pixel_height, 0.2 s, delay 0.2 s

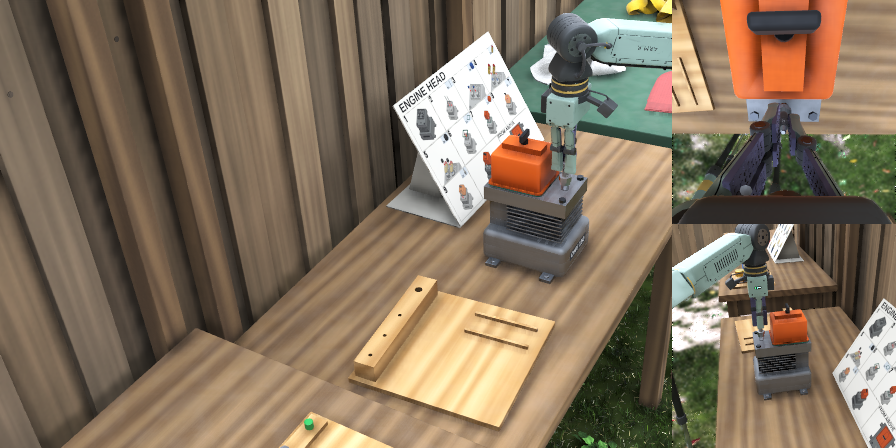R 338 862 1419, 0 100 0, 56 0 83, 8. Base. Camera 1088, -6 56 83, 99 11 0

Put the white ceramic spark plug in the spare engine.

R565163220500500500492
